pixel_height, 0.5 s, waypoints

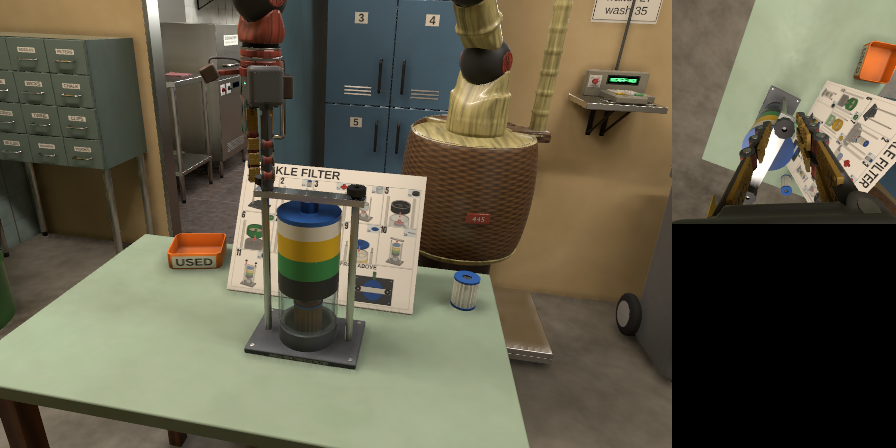R -114 243 765, 0 100 0, -31 0 95, 40. Camera 572, 1 40 92, 100 -4 0

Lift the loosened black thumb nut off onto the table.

R263173329501625500500
